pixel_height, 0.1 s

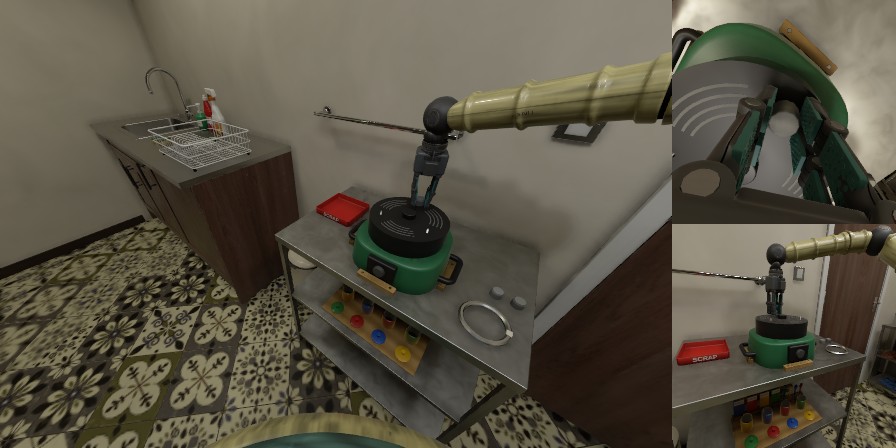R 261 349 600, 0 100 0, 96 0 -28, 26. Camera 530, 0 60 80, 100 0 0

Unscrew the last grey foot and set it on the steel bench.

R420197180499444500474
